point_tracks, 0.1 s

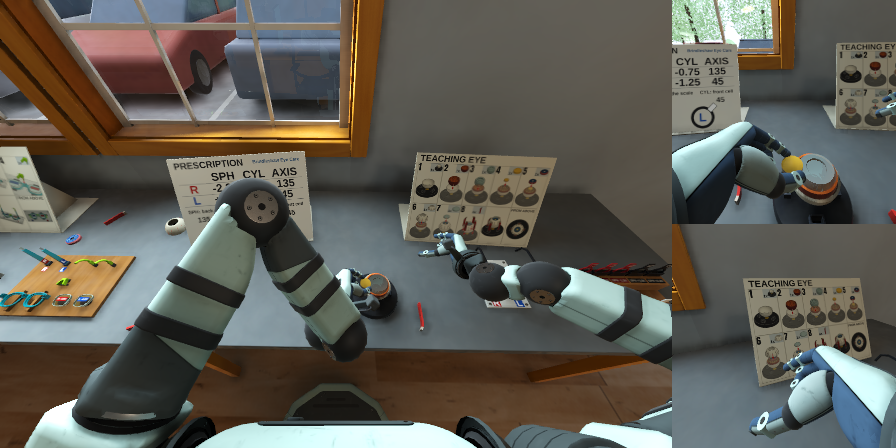R 257 56 610, -53 6 84, 70 -53 48, 49, tips 12 -2 105, 12 81 106, 5 37 62, -8 34 56. L 73 152 574, 69 24 68, 36 70 -61, 13, tips 14 -22 104, 12 -59 106, 5 -37 56, -8 -35 50. Base. Head 0 49. Camera 648, 0 -66 -75
0: (476.3, 244.5, 0.509)
1: (423.0, 251.0, 0.594)
2: (435.5, 236.5, 0.626)
3: (0.012, -0.002, 0.105)
4: (0.012, 0.081, 0.106)
5: (0.005, 0.037, 0.062)
6: (-0.008, 0.034, 0.056)
10: (330.6, 279.1, 0.492)
11: (366.4, 287.9, 0.564)
12: (360.8, 276.9, 0.584)
13: (0.014, -0.022, 0.104)
14: (0.012, -0.059, 0.106)
15: (0.005, -0.037, 0.056)
16: (-0.008, -0.035, 0.050)
base: (0.000, 0.000, 0.000)
head: (-0.001, 0.850)

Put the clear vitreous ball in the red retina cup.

0: (476.3, 244.4, 0.509)
1: (423.0, 251.1, 0.594)
2: (435.5, 236.4, 0.626)
4: (0.012, 0.082, 0.105)
10: (338.7, 277.5, 0.497)
11: (372.2, 283.6, 0.573)
12: (368.7, 276.9, 0.585)
13: (0.014, -0.026, 0.104)
14: (0.013, -0.054, 0.105)
